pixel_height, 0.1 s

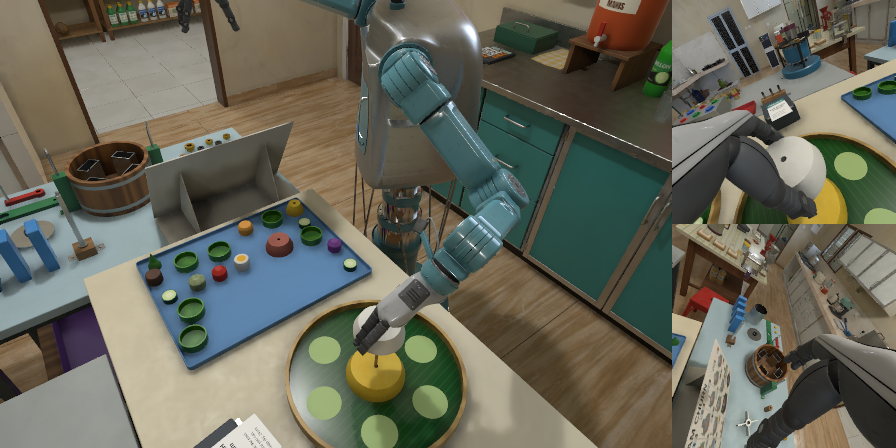R -296 335 1103, 0 100 0, -100 0 -3, 96, tips 15 -12 123, 21 106 124, 4 106 125. L 74 651 482, -26 95 20, 71 5 70, 82, tips 15 1 125, 20 -95 127, 4 -97 126. Base. Camera 813, 0 65 76, 100 0 0

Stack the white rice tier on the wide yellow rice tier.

R209025479 L378329152500499501485t500486501i500505501m500509500
